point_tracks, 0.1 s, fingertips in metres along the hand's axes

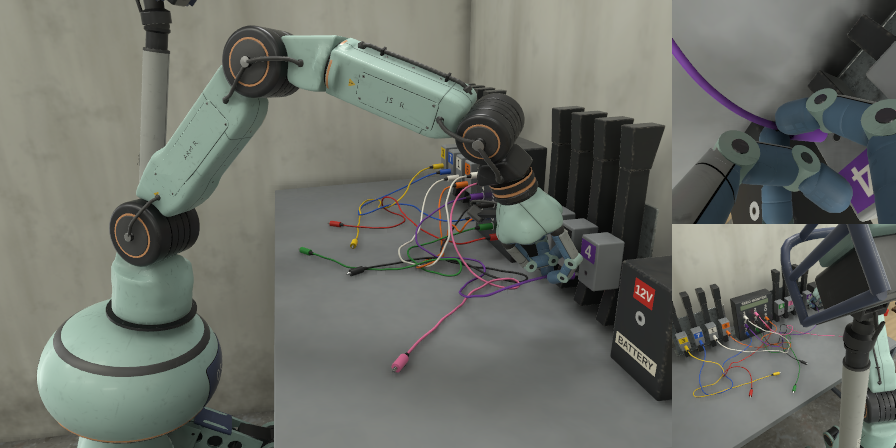R 320 80 779, 47 81 35, 87 -49 -2, 14, tips 0 28 102, 8 -1 134, -8 -2 134. Base. Camera 447, -6 -94 -33
0: (523.6, 210.2, 0.737)
1: (541.7, 282.6, 0.779)
2: (561.8, 271.3, 0.778)
3 thumb: (0.000, 0.028, 0.102)
4 index: (0.008, -0.001, 0.134)
5 middle: (-0.008, -0.002, 0.134)
base: (0.000, 0.000, 0.000)

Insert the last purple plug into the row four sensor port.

0: (524.5, 211.0, 0.737)
1: (544.4, 282.6, 0.779)
2: (566.1, 269.3, 0.778)
4 index: (-0.009, -0.003, 0.122)
5 middle: (0.011, -0.003, 0.121)
